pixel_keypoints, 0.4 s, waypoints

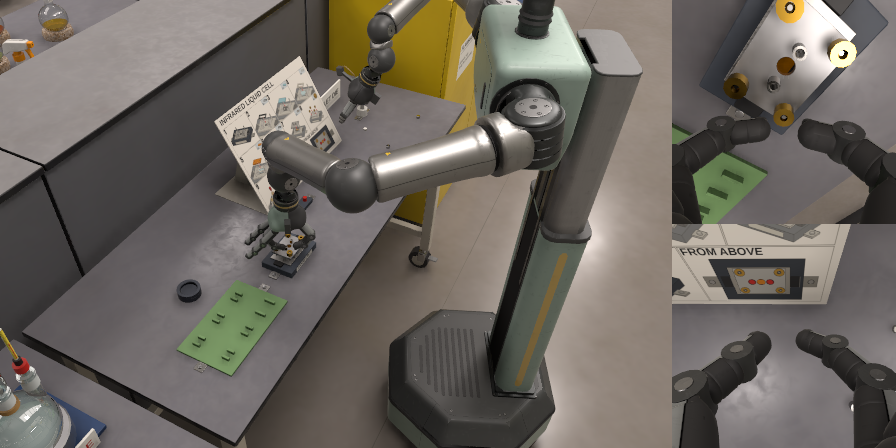R 29 -328 1847, -41 53 74, 42 -61 67, 17, tips 0 -18 145, 23 103 129, 0 16 146, -23 102 130. L -117 62 1536, 0 74 68, 100 -6 7, 17, tips 0 18 129, 23 -102 129, 0 -16 131, -23 -100 132. Base. Camera 1146, 0 -74 -67

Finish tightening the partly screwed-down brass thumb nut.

R526296500505342498512332502t500500500i500500500m500500500r500500500 L450487504462539504444541503t500501500i500500500m500499500r500497497 B500500500
